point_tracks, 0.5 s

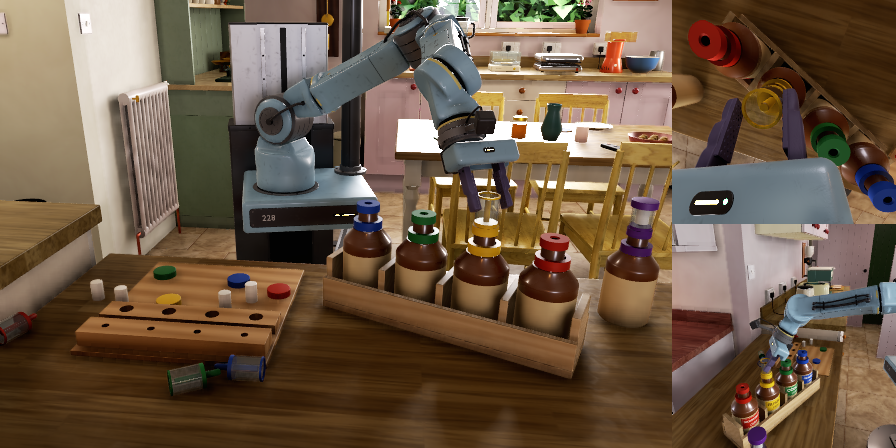R 201 -31 807, 18 96 -21, -94 11 -33, 41. Base. Camera 464, 1 -94 -35
0: (457.2, 123.6, 0.833)
1: (494.7, 199.5, 0.817)
2: (457.9, 203.5, 0.797)
base: (0.000, 0.000, 0.000)

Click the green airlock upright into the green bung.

0: (451.6, 95.1, 0.825)
1: (485.9, 172.6, 0.810)
2: (446.2, 175.7, 0.796)
